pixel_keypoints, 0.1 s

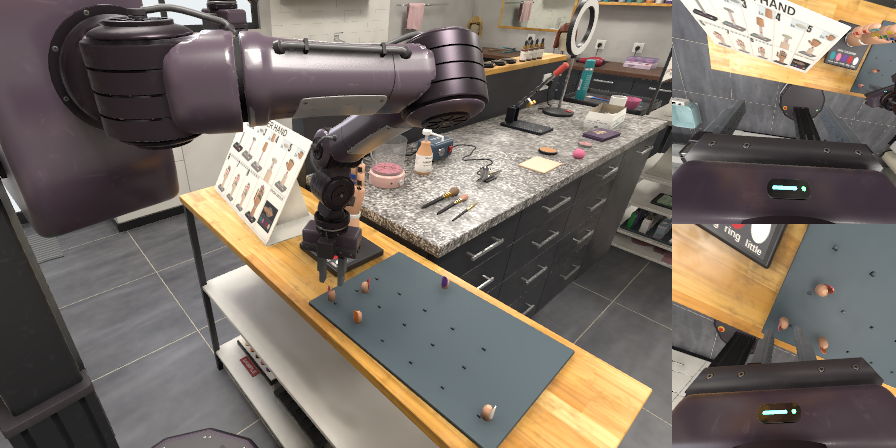R -9 113 848, -1 87 50, 95 16 -26, 29. L -246 -362 928, -1 86 50, 71 36 -61, 110. Base. Camera 1437, 1 -86 -51

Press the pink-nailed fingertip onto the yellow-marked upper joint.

R495520516484588515506593516 L387179501 B500500500
